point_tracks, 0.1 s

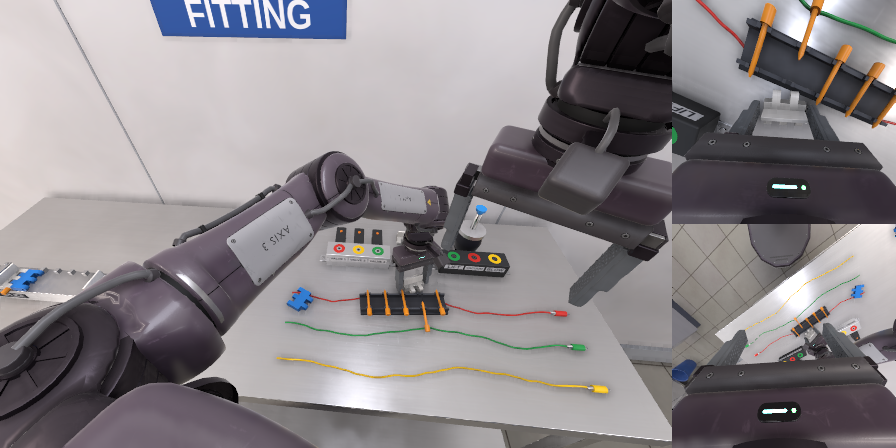R 174 37 287, 0 73 69, -82 -39 41, 110. L 206 157 780, 5 83 56, -95 21 -22, 68. Base. Camera 669, 0 -72 -69
0: (579.3, 152.5, 0.205)
1: (587.1, 292.1, 0.260)
2: (445.4, 234.1, 0.314)
10: (416.0, 246.3, 0.713)
11: (396.7, 285.3, 0.770)
12: (425.8, 277.0, 0.789)
base: (0.000, 0.000, 0.000)

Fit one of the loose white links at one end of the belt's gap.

0: (578.7, 152.4, 0.205)
1: (586.8, 291.9, 0.260)
2: (445.2, 234.1, 0.314)
10: (416.1, 246.4, 0.712)
11: (400.3, 284.4, 0.772)
12: (422.5, 278.0, 0.787)
